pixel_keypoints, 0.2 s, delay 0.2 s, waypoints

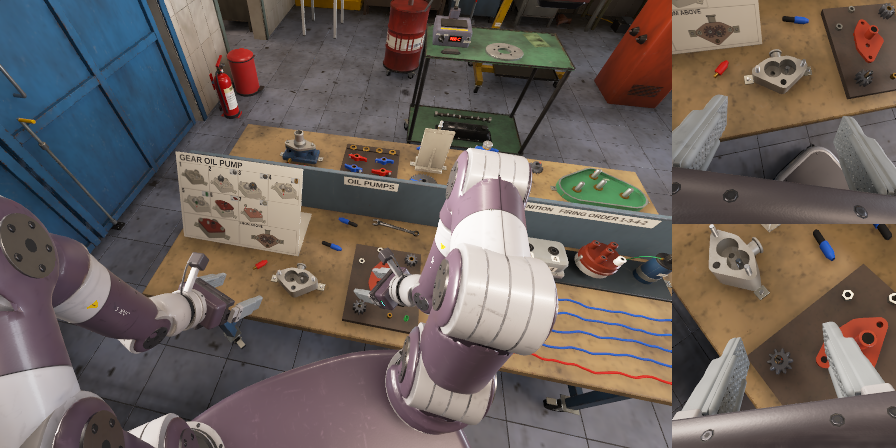R 87 155 805, -47 8 88, 67 -62 41, 66. L -215 146 675, 35 -2 94, 85 42 -31, 94. Base. Camera 908, 0 -61 -79

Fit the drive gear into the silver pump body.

R555608548516619537535584540 L359620500421618500382580500 B500500500
